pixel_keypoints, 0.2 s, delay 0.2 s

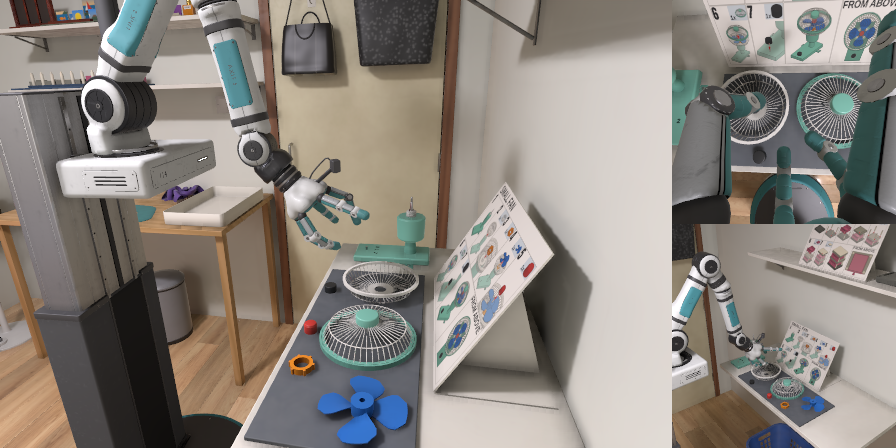R 11 22 900, 68 71 16, -68 70 -20, 58, tips 0 -45 147, 113 -37 129, 20 27 147, -20 27 147, -113 -37 129. Base. Camera 1405, -3 -94 -33

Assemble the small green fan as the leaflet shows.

R452482516502518523487547529t500518500i500501500m494492500r506492500l500501500
